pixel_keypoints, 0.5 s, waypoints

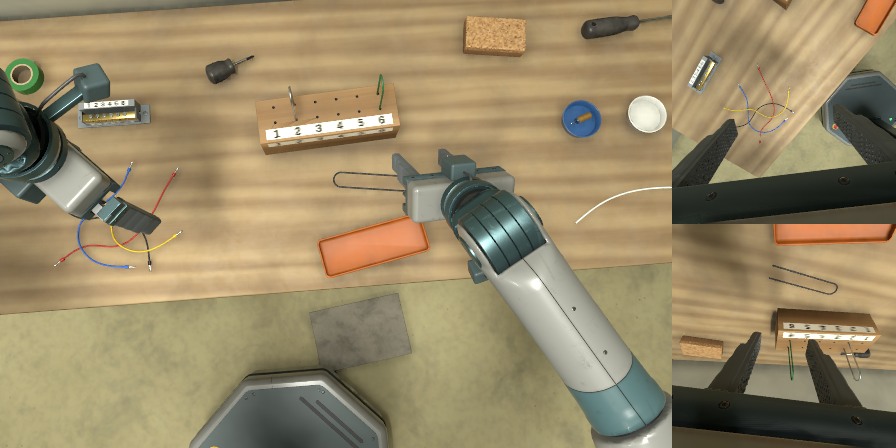R 126 -93 801, -18 -40 90, -98 12 -15, 60. L -281 -45 668, 0 14 99, 76 64 -9, 128. Camera 956, 0 -14 -99

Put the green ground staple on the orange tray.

R604398578576340544552358554 L225408500
